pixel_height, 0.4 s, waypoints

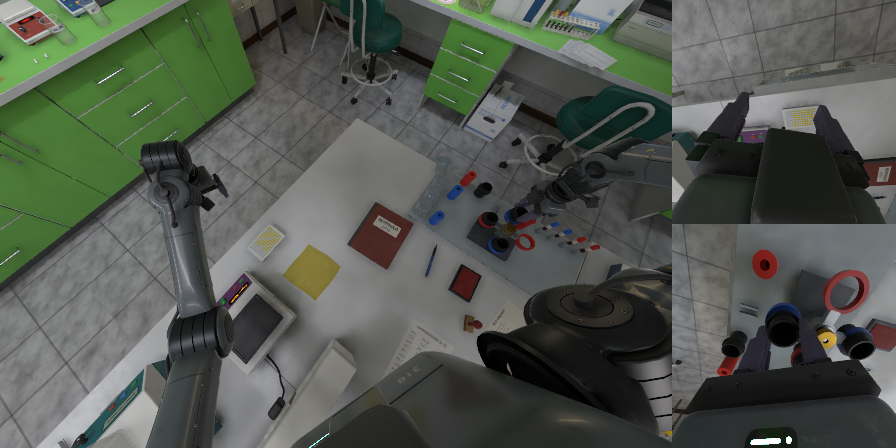R 621 682 307, -1 100 0, -16 0 -99, 41. L -379 586 304, -16 98 7, 84 10 53, 94. Camera 814, 0 93 36, 100 0 0

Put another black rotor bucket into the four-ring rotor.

R518213119500500499491 L206199228
